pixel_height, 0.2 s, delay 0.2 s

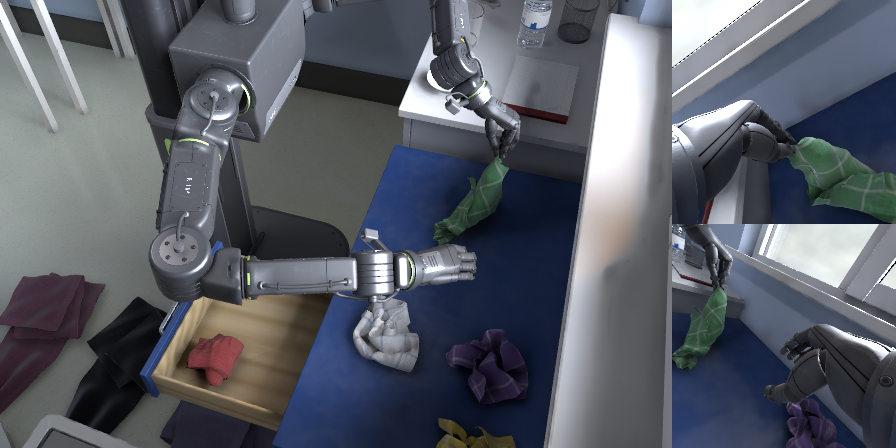R 169 957 692, 31 88 36, 91 -38 17, 49, tips 13 11 105, 18 73 106, 3 73 105, -11 71 102, -23 72 92. L 304 940 962, 7 97 -24, -97 12 23, 0, tips 12 -34 105, 18 -42 106, 2 -41 105, -11 -38 102, -24 -39 92. Base. Camera 1217, -2 77 64, 100 3 0

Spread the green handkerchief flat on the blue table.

R446261261527501511498t500498500i500497500m500497500r500500500l500500500 L496123350473511497500t503475489i498514494m501506496r500500500l500500500 B500500500
